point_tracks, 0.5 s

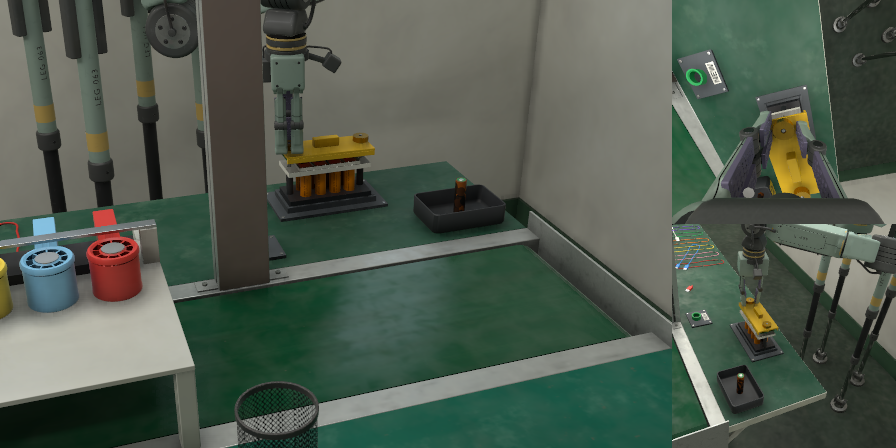R -78 -141 1415, 0 89 45, -9 -45 89, 31. Camera 633, 1 -89 -45
0: (286.0, 66.0, 1.362)
1: (288.3, 143.0, 1.392)
2: (287.0, 131.9, 1.438)

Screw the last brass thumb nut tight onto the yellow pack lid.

0: (286.2, 66.1, 1.361)
1: (296.6, 139.9, 1.405)
2: (278.9, 135.0, 1.424)
